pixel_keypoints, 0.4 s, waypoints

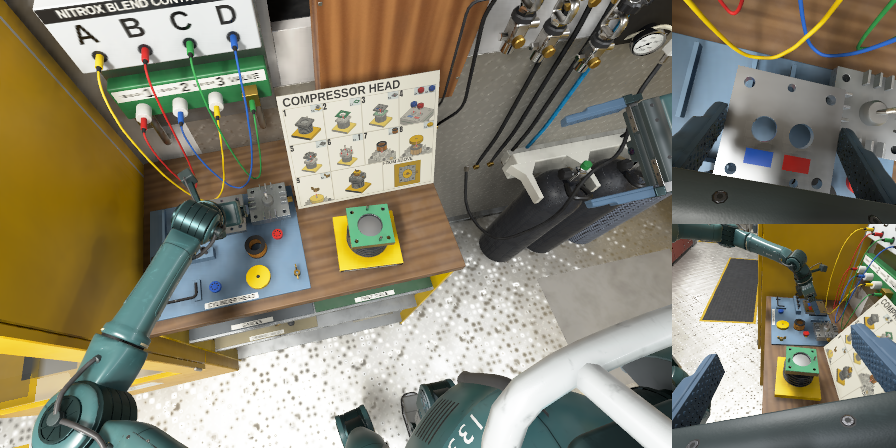R 348 -89 497, -95 24 20, -22 -97 11, 110. L -255 -22 798, -11 -9 99, 98 -19 9, 94. Base. Camera 807, 0 -42 -91

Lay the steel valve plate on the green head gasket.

R843367501 L450494418477481430429492433 B500500500
